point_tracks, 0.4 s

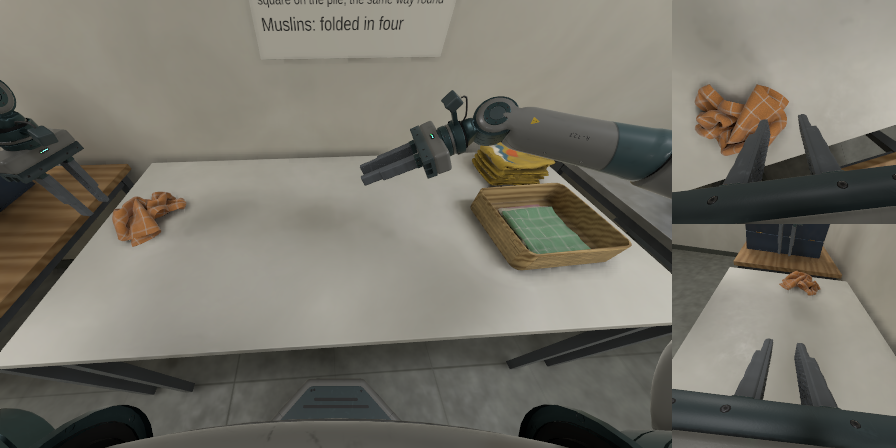R 72 -117 535, -88 30 37, 2 -75 66, 31. L -612 -51 580, 0 66 75, -14 74 -65, 40. Base. Head 0 49. Camera 575, 0 -66 -75
0: (418.2, 151.4, 0.491)
1: (366.6, 179.5, 0.519)
2: (365.1, 166.2, 0.552)
10: (47.3, 162.1, 0.489)
11: (81.7, 211.4, 0.560)
12: (101.6, 195.0, 0.599)
base: (0.000, 0.000, 0.000)
head: (-0.001, 0.850)

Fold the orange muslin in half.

0: (418.1, 151.4, 0.491)
1: (366.6, 179.5, 0.519)
2: (365.1, 166.2, 0.552)
10: (61.1, 174.5, 0.513)
11: (90.0, 219.3, 0.586)
12: (114.0, 204.6, 0.621)
head: (-0.001, 0.848)
